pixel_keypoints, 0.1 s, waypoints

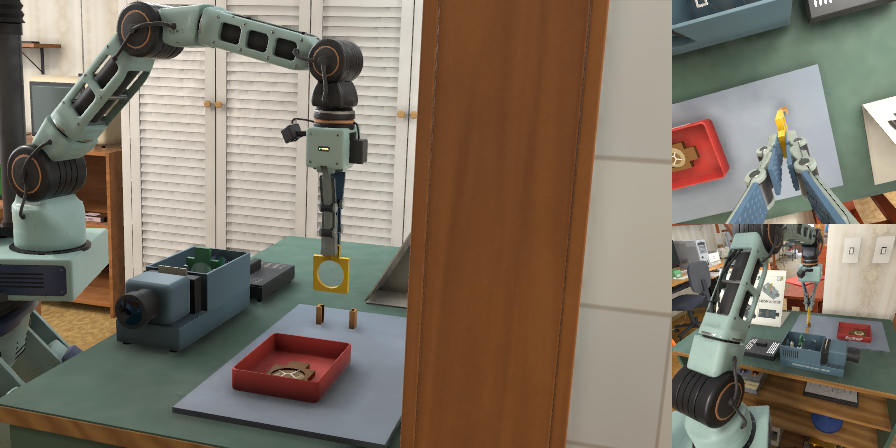R -8 28 1260, -3 98 20, 30 -19 93, 7. Camera 436, 3 -98 -21

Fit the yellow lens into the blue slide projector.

R456374496453488498457485493
